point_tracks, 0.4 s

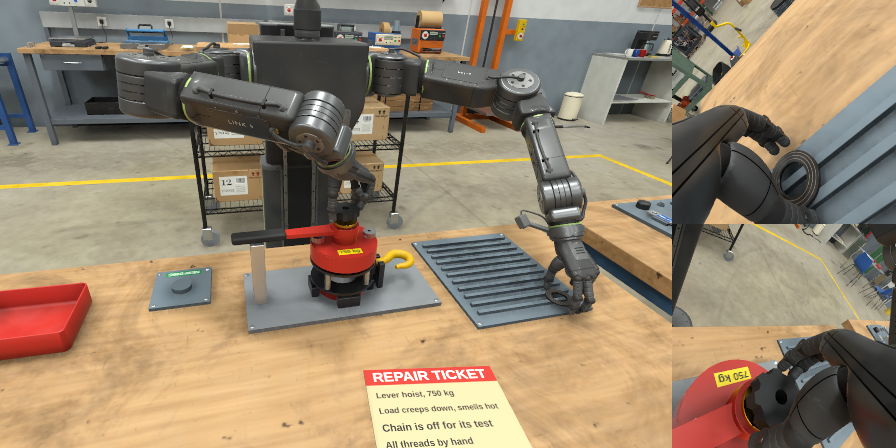R 18 -26 709, -4 87 49, 63 -36 69, 59, tips 13 3 105, 20 75 105, 5 75 105, -8 34 56, -18 33 50. L 449 145 777, -4 87 49, -25 -48 84, 62, tips 13 -2 104, 20 -76 106, 5 -77 105, -8 -34 55, -18 -33 50. Base. Camera 508, 4 -87 -49
0: (348.6, 144.5, 0.650)
1: (331.0, 216.0, 0.681)
2: (357.6, 201.6, 0.736)
3: (0.013, 0.003, 0.105)
4: (0.020, 0.075, 0.105)
5: (0.005, 0.075, 0.105)
6: (-0.008, 0.034, 0.056)
7: (-0.018, 0.033, 0.050)
10: (580.9, 245.0, 0.719)
11: (545.6, 283.2, 0.811)
12: (575.7, 309.3, 0.743)
13: (0.013, -0.002, 0.104)
14: (0.020, -0.076, 0.106)
15: (0.005, -0.077, 0.105)
16: (-0.008, -0.034, 0.055)
17: (-0.018, -0.033, 0.050)
base: (0.000, 0.000, 0.000)

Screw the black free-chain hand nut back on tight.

0: (348.8, 144.8, 0.651)
1: (332.2, 215.2, 0.685)
2: (356.5, 202.6, 0.733)
3: (0.013, 0.007, 0.105)
4: (0.020, 0.071, 0.105)
5: (0.005, 0.070, 0.105)
10: (580.8, 244.8, 0.719)
11: (545.5, 283.1, 0.811)
12: (575.5, 309.1, 0.743)
13: (0.012, -0.002, 0.105)
14: (0.020, -0.077, 0.105)
16: (-0.008, -0.034, 0.056)
